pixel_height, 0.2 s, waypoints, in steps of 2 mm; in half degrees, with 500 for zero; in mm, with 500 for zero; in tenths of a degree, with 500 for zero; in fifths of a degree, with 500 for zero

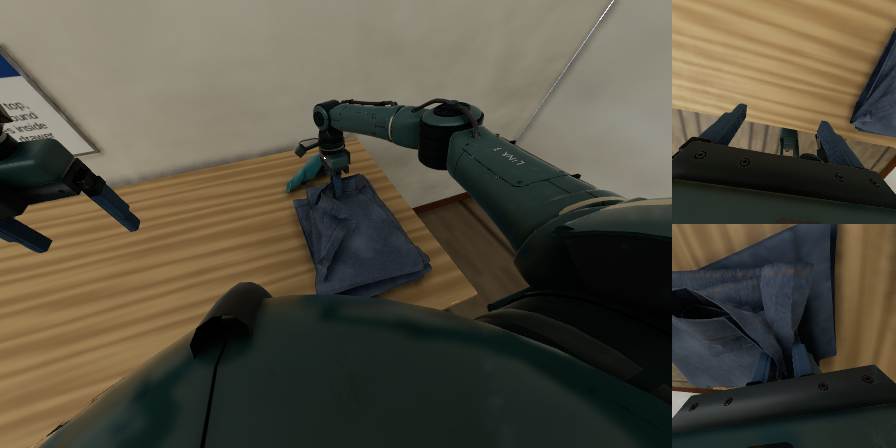R 1 470 499, 9 97 -22, -34 24 91, 19. L -349 252 184, 0 100 -1, 94 0 33, 100. Base. Head -20 52. Camera 1394, 0 79 62, 100 0 0

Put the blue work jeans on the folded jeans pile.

R335192455499501499492 L084230571 B500500500
